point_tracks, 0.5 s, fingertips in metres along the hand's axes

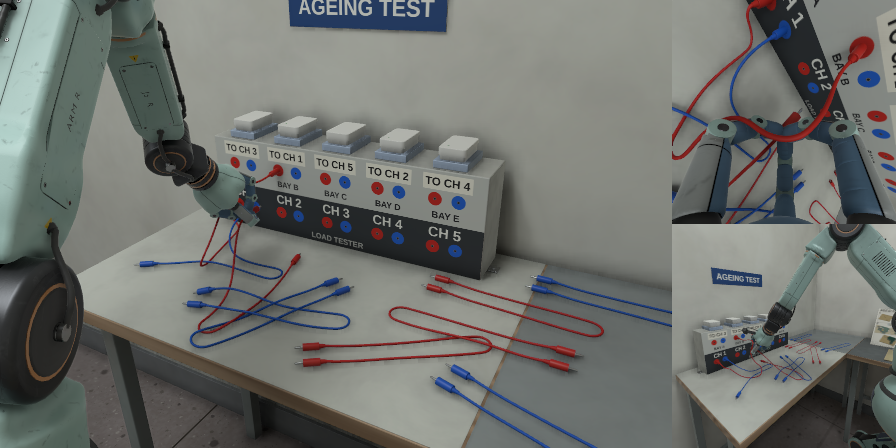R -168 -21 1075, 38 41 83, 92 -27 -29, 1, tips 0 -9 132, 5 3 130, -8 6 133. Base. Camera 546, -3 -90 -43
0: (213.6, 183.3, 0.975)
1: (243.6, 213.9, 1.078)
2: (253.2, 210.8, 1.072)
3 thumb: (0.000, -0.009, 0.132)
4 index: (0.005, 0.003, 0.130)
5 middle: (-0.008, 0.006, 0.133)
base: (0.000, 0.000, 0.000)

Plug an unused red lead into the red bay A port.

0: (158.8, 135.5, 0.992)
1: (194.8, 167.8, 1.096)
2: (203.3, 164.7, 1.090)
3 thumb: (0.000, 0.000, 0.126)
4 index: (-0.003, -0.002, 0.124)
5 middle: (0.003, -0.002, 0.123)
